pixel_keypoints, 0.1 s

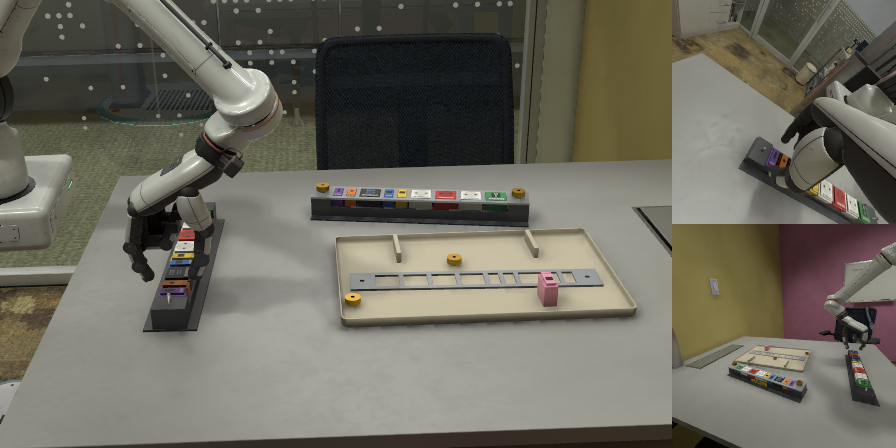R -256 71 1452, 2 91 41, -100 2 0, 30, tips 21 30 176, 21 103 178, 9 61 105, -14 57 94, -30 55 85. Base. Camera 741, -2 -91 -41

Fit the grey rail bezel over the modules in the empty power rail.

R326430491351538491315539491t500500500i500499500m500500500r500500500l500500499
